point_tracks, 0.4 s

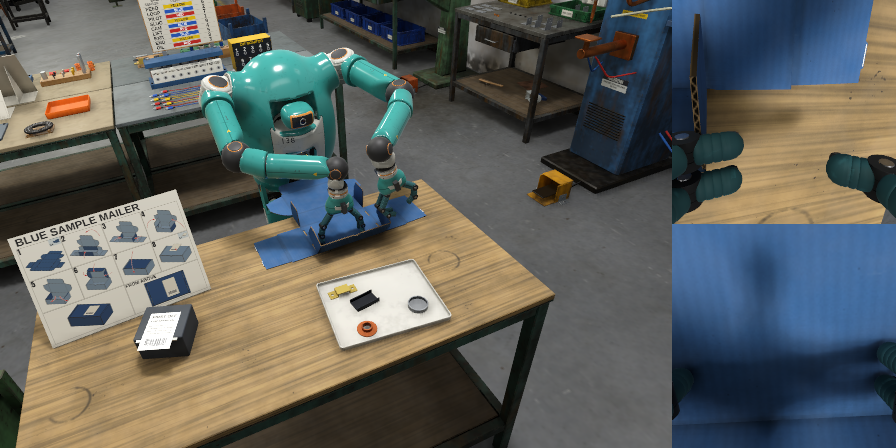R 18 27 1479, 8 80 59, 91 -29 28, 119, tips 0 -68 145, 12 67 147, -12 68 146. L 204 -49 1437, 35 68 64, 84 -53 10, 47, tips 0 33 130, 12 -31 130, -12 -32 131. Base. Camera 1739, -7 -80 -59
0: (338.0, 200.5, 1.408)
1: (320.8, 238.0, 1.459)
2: (360.1, 225.2, 1.498)
3: (0.000, -0.068, 0.145)
4: (0.012, 0.067, 0.147)
5: (-0.012, 0.068, 0.146)
10: (389.7, 178.9, 1.361)
11: (409.2, 201.8, 1.441)
12: (391.4, 213.1, 1.434)
13: (0.000, 0.033, 0.130)
14: (0.012, -0.031, 0.130)
15: (-0.012, -0.032, 0.131)
base: (0.000, 0.000, 0.000)

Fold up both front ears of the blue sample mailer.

0: (339.9, 203.1, 1.418)
1: (321.2, 240.0, 1.466)
2: (360.2, 228.8, 1.508)
3: (0.000, -0.066, 0.146)
4: (0.012, 0.070, 0.147)
5: (-0.012, 0.067, 0.147)
10: (385.2, 177.6, 1.390)
11: (402.5, 197.8, 1.480)
12: (385.0, 208.8, 1.474)
14: (0.012, -0.033, 0.130)
15: (-0.012, -0.031, 0.131)
